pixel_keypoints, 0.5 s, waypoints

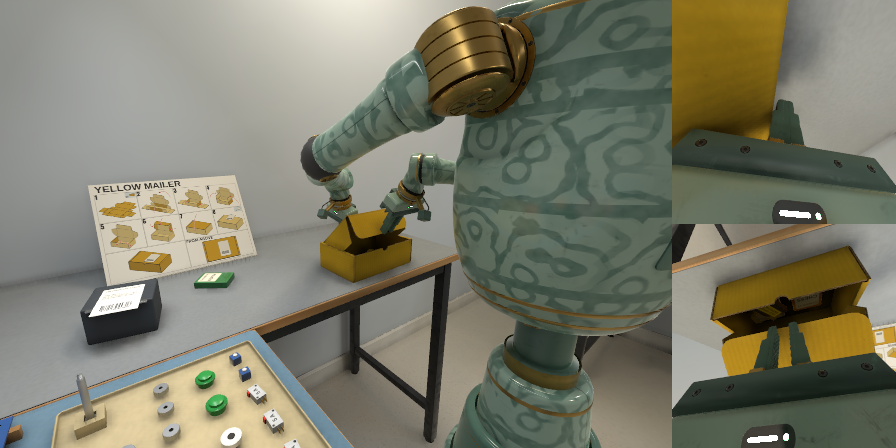R 148 12 889, -31 69 65, -81 16 -56, 15. L 32 48 1034, 12 86 50, -57 -35 74, 0. Base. Camera 374, -1 -97 -25

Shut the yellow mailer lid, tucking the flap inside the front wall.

R561457531554510510545513510 L508475489507517500510522502 B500500500
